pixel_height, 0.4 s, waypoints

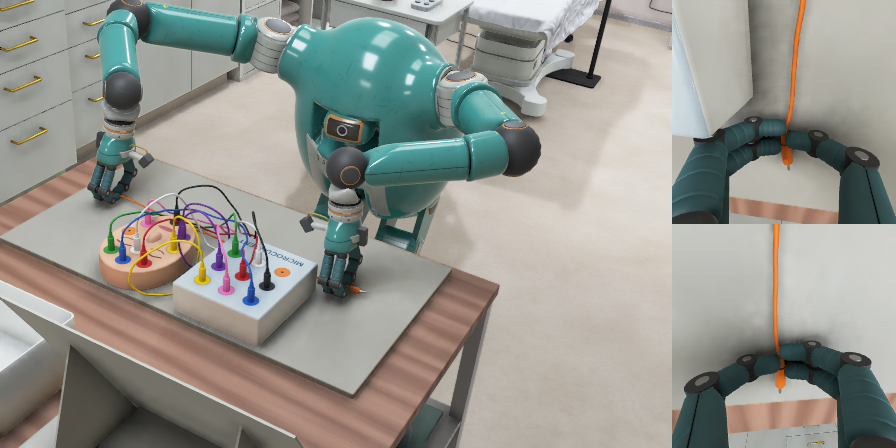R -371 902 1475, -12 99 -4, -41 -9 -91, 0, tips 0 -12 127, 12 4 128, -12 7 130. L 91 902 1220, 5 99 -12, 46 9 88, 0, tips 0 10 127, 12 -6 129, -12 -9 130. Base. Camera 912, 5 53 85, 100 -9 0

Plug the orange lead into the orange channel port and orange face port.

R112189032494503490499t500511495i500492496m500488494 L341279032502499511501t500489494i500510496m500511494
